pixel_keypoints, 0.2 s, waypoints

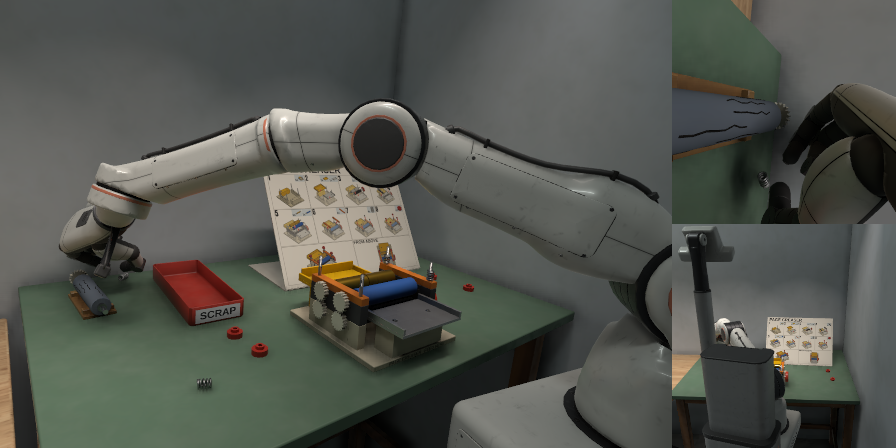R -450 89 868, 4 52 85, -99 -10 11, 12, tips 24 43 155, 25 90 156, 9 61 105, -14 57 94, -31 56 85. Base. Camera 335, 8 -98 -20

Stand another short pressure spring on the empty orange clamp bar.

R255519509292561510279558508t500502500i500498500m500501500r500500501l501500500 B500500500
